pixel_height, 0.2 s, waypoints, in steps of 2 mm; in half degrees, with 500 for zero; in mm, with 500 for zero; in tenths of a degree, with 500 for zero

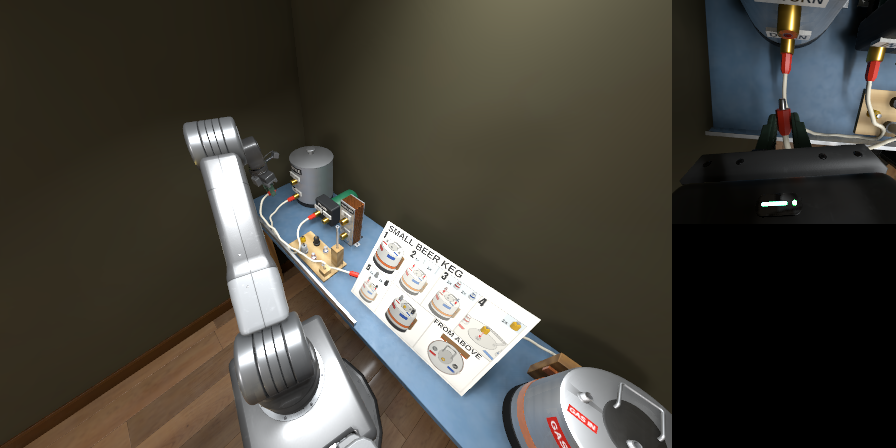R -287 621 805, 12 98 15, 78 0 -63, 19. Base. Camera 1528, 0 72 70, 100 0 0

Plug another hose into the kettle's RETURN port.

R276188453501513500481 B500500500
